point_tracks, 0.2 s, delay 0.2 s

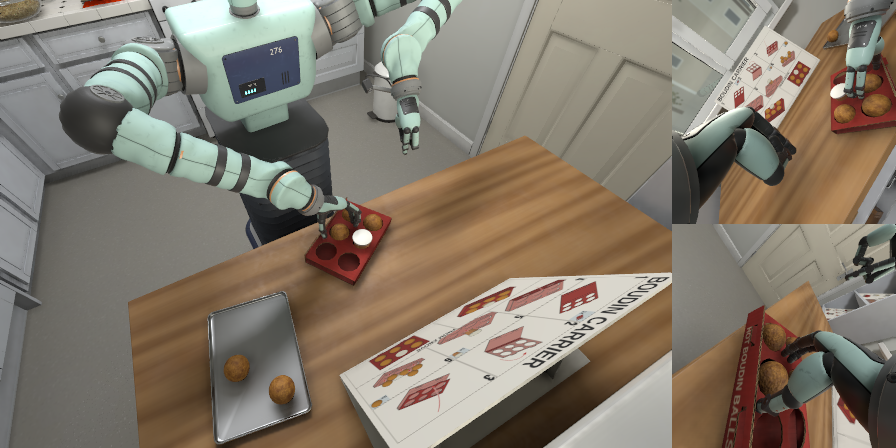R 8 9 743, 17 73 66, 88 -41 22, 66, tips 13 0 105, 18 78 106, 3 78 105. L 163 -171 719, 12 70 70, -16 -69 71, 0, tips 17 -37 68, 15 -39 104, 6 -36 62. Base. Camera 629, -5 -62 -78
0: (328.9, 185.9, 0.664)
1: (322.2, 234.1, 0.734)
2: (353.8, 219.3, 0.753)
3: (0.013, 0.000, 0.105)
4: (0.018, 0.078, 0.106)
5: (0.003, 0.078, 0.105)
10: (407.5, 98.4, 0.634)
11: (403.8, 147.1, 0.726)
12: (406.6, 151.6, 0.712)
13: (0.017, -0.037, 0.068)
14: (0.015, -0.039, 0.104)
15: (0.006, -0.036, 0.062)
base: (0.000, 0.000, 0.000)

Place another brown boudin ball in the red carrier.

0: (327.2, 175.2, 0.634)
1: (320.2, 226.4, 0.703)
2: (353.3, 211.5, 0.722)
4: (0.018, 0.079, 0.105)
14: (0.015, -0.040, 0.105)
15: (0.005, -0.036, 0.063)
